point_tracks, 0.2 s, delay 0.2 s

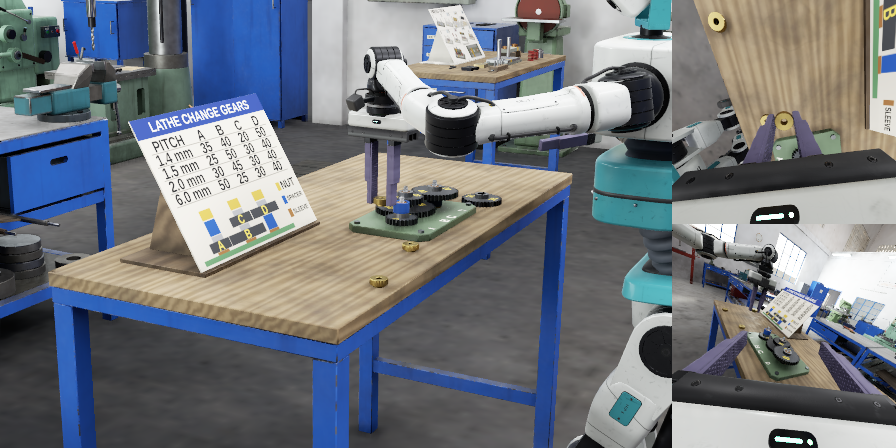R 420 -202 2303, -90 18 -40, -44 -44 78, 128. L 88 -50 2005, -1 97 26, -84 -14 52, 31. Base. Camera 1441, 0 -97 -26
0: (568.8, 124.3, 2.351)
1: (544.9, 144.7, 2.245)
2: (506.0, 119.6, 2.361)
10: (381.9, 135.5, 1.974)
11: (369.4, 195.3, 2.018)
12: (392.3, 198.8, 1.992)
base: (0.000, 0.000, 0.000)

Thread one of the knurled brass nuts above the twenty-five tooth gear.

0: (568.8, 124.5, 2.352)
1: (544.9, 144.8, 2.245)
2: (506.0, 119.8, 2.361)
10: (394.2, 124.0, 2.064)
11: (383.2, 182.3, 2.102)
12: (403.0, 183.9, 2.089)
